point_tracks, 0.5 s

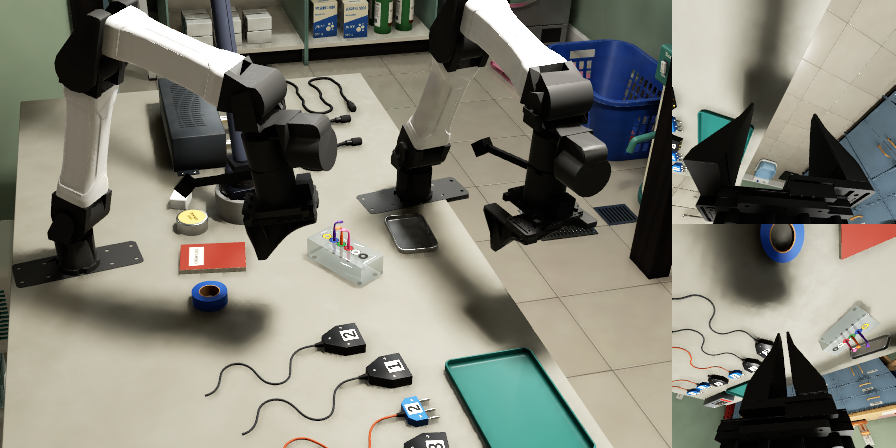R -107 39 1406, 18 81 56, 5 -57 82, 8. L 267 20 1449, -4 85 52, 89 -20 40, 75. Camera 889, 2 -85 -53
0: (241.3, 180.2, 1.339)
1: (259.4, 255.9, 1.395)
2: (261.6, 244.1, 1.418)
10: (526.5, 164.8, 1.387)
11: (541.2, 230.0, 1.468)
12: (488.7, 243.5, 1.430)

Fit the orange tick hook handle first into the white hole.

0: (293.4, 159.8, 1.410)
1: (314.2, 230.0, 1.469)
2: (309.1, 220.1, 1.492)
